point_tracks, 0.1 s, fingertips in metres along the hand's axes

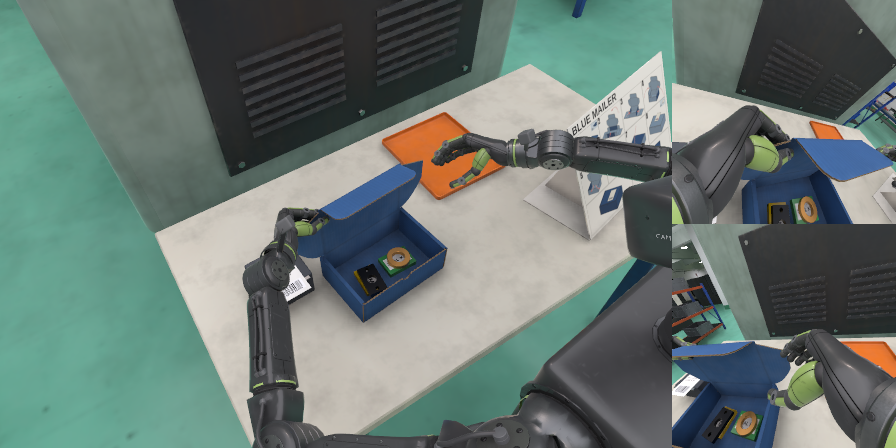R 244 -117 1079, -72 59 36, -43 -79 43, 55, tips 15 12 124, 21 82 125, 4 82 125, -12 82 121, -27 84 109. L -31 -13 1031, 76 -17 62, 58 60 -55, 0, tips 15 -39 124, 21 -50 126, 4 -52 124, -12 -51 122, -27 -50 109. Base. Camera 989, -6 -63 -77
0: (490.7, 134.3, 1.036)
1: (454.4, 182.7, 1.063)
2: (436.4, 157.5, 1.095)
3 thumb: (0.015, 0.012, 0.124)
4 index: (0.021, 0.082, 0.125)
5 middle: (0.004, 0.082, 0.125)
6 ring: (-0.012, 0.082, 0.121)
7 little: (-0.027, 0.084, 0.109)
10: (272.3, 227.2, 0.956)
11: (322.9, 219.8, 1.025)
12: (317.5, 214.2, 1.036)
13 thumb: (0.015, -0.039, 0.124)
14 index: (0.021, -0.050, 0.126)
15 middle: (0.004, -0.052, 0.124)
16 ring: (-0.012, -0.051, 0.122)
17 little: (-0.027, -0.050, 0.109)
base: (0.000, 0.000, 0.000)

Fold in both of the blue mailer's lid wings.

0: (482.5, 126.1, 1.064)
1: (445.5, 171.8, 1.080)
2: (429.8, 149.2, 1.121)
3 thumb: (0.015, 0.011, 0.124)
4 index: (0.021, 0.081, 0.125)
5 middle: (0.004, 0.081, 0.125)
6 ring: (-0.013, 0.082, 0.121)
10: (272.3, 227.1, 0.956)
11: (323.0, 219.8, 1.025)
12: (317.5, 214.1, 1.036)
13 thumb: (0.020, -0.072, 0.106)
14 index: (0.019, -0.029, 0.115)
15 middle: (0.004, -0.046, 0.122)
16 ring: (-0.011, -0.046, 0.119)
17 little: (-0.027, -0.048, 0.108)
